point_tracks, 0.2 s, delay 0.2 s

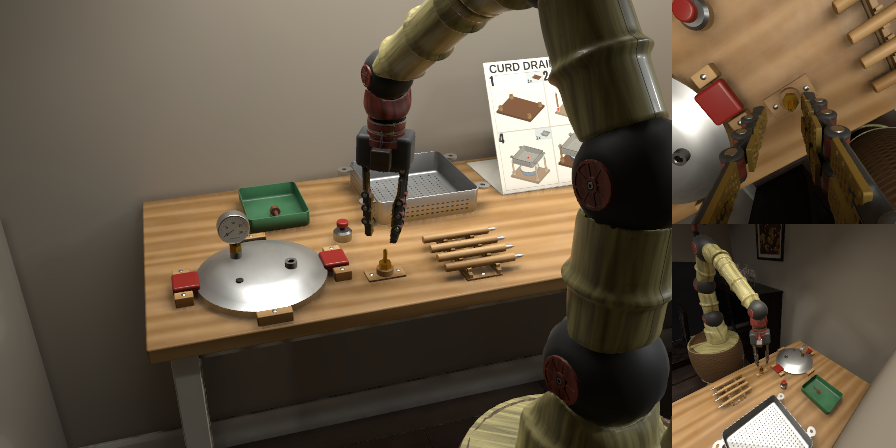R 83 3 1179, 0 87 50, 96 13 -23, 35. Base. Camera 664, -2 -88 -48
0: (384.0, 163.1, 1.119)
1: (366.7, 222.6, 1.185)
2: (396.9, 226.7, 1.172)
base: (0.000, 0.000, 0.000)

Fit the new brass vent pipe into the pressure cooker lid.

0: (386.5, 172.5, 1.124)
1: (369.9, 232.2, 1.188)
2: (400.0, 236.1, 1.174)
